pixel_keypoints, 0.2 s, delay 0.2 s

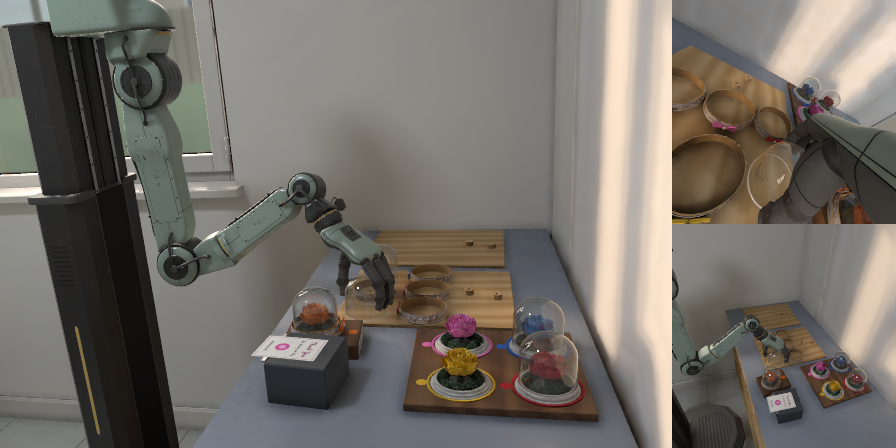R 63 152 1292, 8 96 27, 79 11 -61, 96, tips 20 -1 148, 27 114 150, 5 115 150, -16 116 146. Base. Camera 550, -8 -96 -27

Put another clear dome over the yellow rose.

R524524500510596496546608504t500509500i500491500m500491500r500493500 B500500500
